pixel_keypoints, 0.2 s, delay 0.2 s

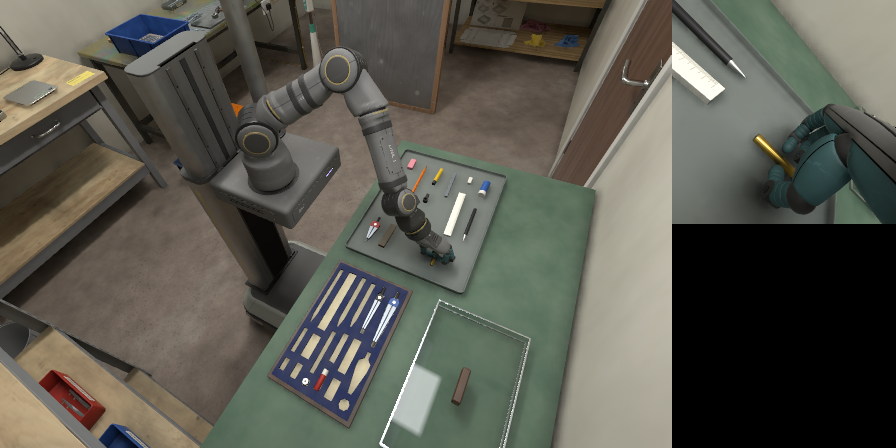R 263 93 905, 11 61 79, 85 36 -39, 9, tips 14 24 90, 14 55 92, 5 36 62. Base. Camera 799, -11 -61 -79

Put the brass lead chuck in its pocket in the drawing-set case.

R603511500593549498601553502t500505500i501494500m500500500 B500500500
